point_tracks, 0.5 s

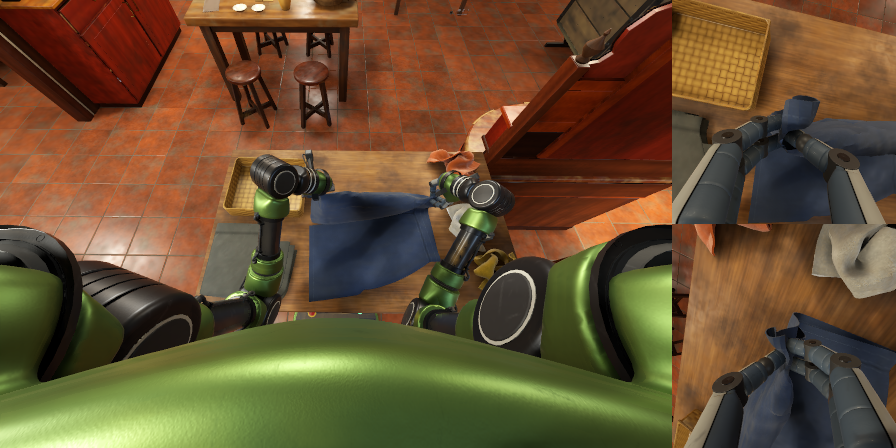R 334 -94 762, 0 12 99, 47 87 -11, 0, tips 0 -5 145, 12 11 146, -12 11 146. L -54 -100 678, 0 1 100, 100 -9 0, 0, tips 0 7 144, 12 -7 146, -12 -5 146. Base. Head 0 66. Camera 1608, 0 -41 -91
0: (451.6, 185.2, 0.643)
1: (431.8, 192.9, 0.763)
2: (434.8, 197.9, 0.761)
3: (0.000, -0.005, 0.145)
4: (0.012, 0.011, 0.146)
5: (-0.012, 0.011, 0.146)
10: (313.2, 182.3, 0.558)
11: (320.3, 189.7, 0.678)
12: (313.7, 190.3, 0.678)
13: (0.000, 0.007, 0.144)
14: (0.012, -0.007, 0.146)
15: (-0.012, -0.005, 0.146)
base: (0.000, 0.000, 0.000)
head: (0.000, 1.149)

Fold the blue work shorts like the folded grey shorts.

0: (450.0, 198.0, 0.649)
1: (430.7, 203.7, 0.769)
2: (433.8, 208.7, 0.767)
3: (0.000, 0.026, 0.122)
4: (0.012, -0.015, 0.133)
5: (-0.012, -0.014, 0.133)
10: (313.2, 211.9, 0.570)
11: (320.1, 214.6, 0.690)
12: (313.6, 214.8, 0.690)
13: (0.000, -0.024, 0.123)
14: (0.012, 0.019, 0.131)
15: (-0.012, 0.018, 0.133)
base: (0.000, 0.000, 0.001)
head: (0.002, 1.149)
